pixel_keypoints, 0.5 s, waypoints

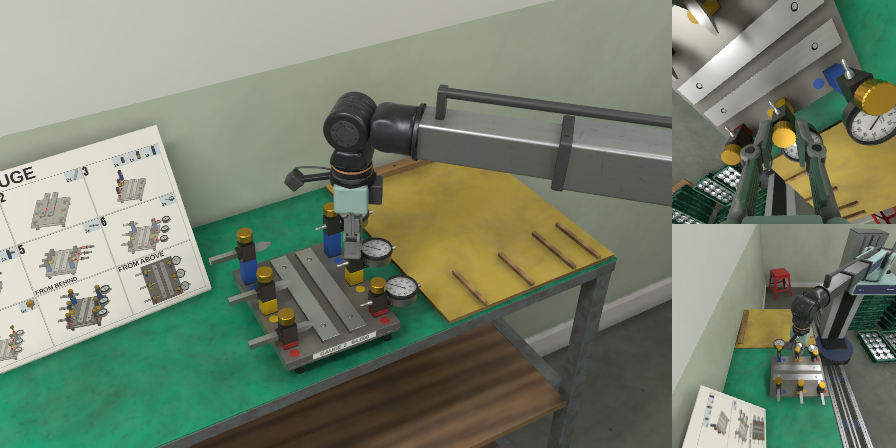R 29 32 1288, 3 80 60, 11 -60 79, 24. Base. Camera 926, -3 -80 -60

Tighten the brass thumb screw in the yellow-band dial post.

R515437500528541499506515501 B500500500
